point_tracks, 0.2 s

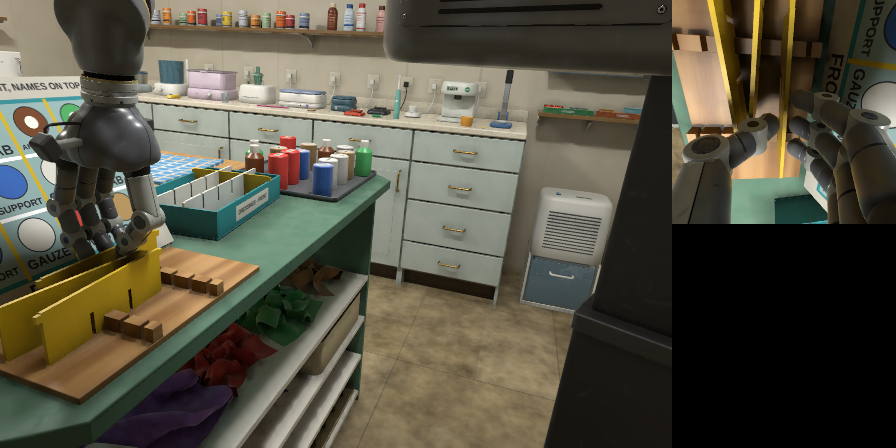R -284 22 605, -14 93 35, -93 -25 28, 9, tips 0 -17 176, 30 15 178, 0 16 179, -30 15 178. Base. Camera 1109, 5 -94 -33
0: (110.8, 148.7, 0.562)
1: (122.6, 243.3, 0.601)
2: (104.7, 237.5, 0.609)
3: (0.000, -0.017, 0.176)
4: (0.030, 0.015, 0.178)
5: (0.000, 0.016, 0.179)
6: (-0.030, 0.015, 0.178)
base: (0.000, 0.000, 0.000)

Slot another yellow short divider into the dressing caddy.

0: (112.5, 153.8, 0.565)
1: (124.2, 247.8, 0.603)
2: (106.0, 241.8, 0.611)
3: (0.000, -0.018, 0.176)
